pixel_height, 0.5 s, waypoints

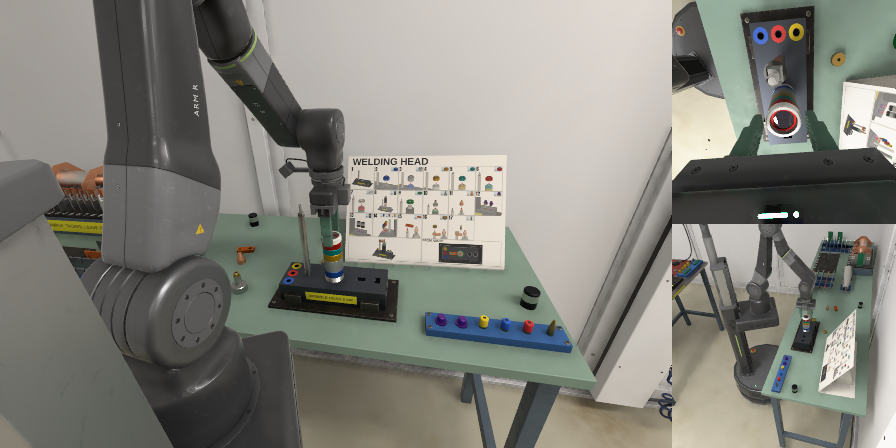R -30 331 587, 0 100 0, 21 0 98, 53. Base. Camera 504, -3 46 89, 100 6 0

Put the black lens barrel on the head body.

R313200248500492500489 B500500500
